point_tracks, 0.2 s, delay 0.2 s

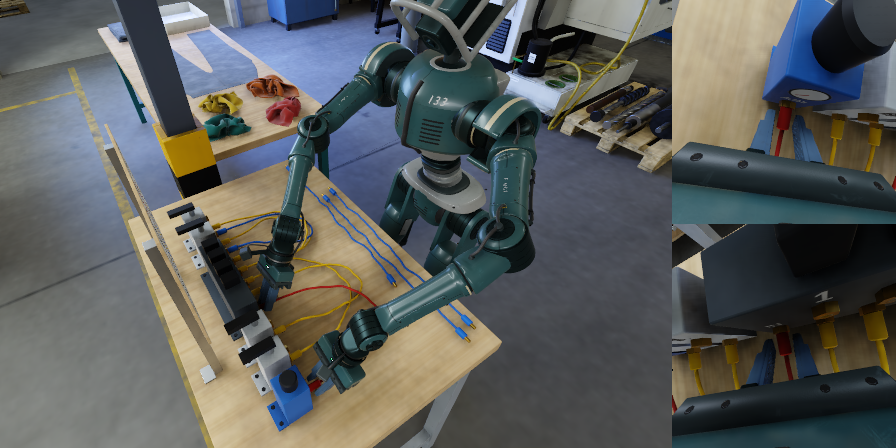R -182 204 981, -30 91 28, -54 -40 74, 25. L -42 349 829, -50 70 51, -54 -71 46, 25. Base. Camera 870, -2 -71 -70
0: (276.5, 260.8, 0.948)
1: (268.3, 306.5, 0.965)
2: (261.3, 297.0, 0.998)
10: (343.8, 353.4, 0.767)
11: (310.8, 373.1, 0.839)
12: (321.3, 391.4, 0.819)
base: (0.000, 0.000, 0.000)

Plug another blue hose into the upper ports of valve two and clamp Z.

0: (283.2, 241.2, 0.942)
1: (272.8, 286.6, 0.963)
2: (266.9, 277.0, 0.997)
10: (355.7, 334.7, 0.754)
11: (321.2, 358.9, 0.821)
12: (333.3, 376.5, 0.802)
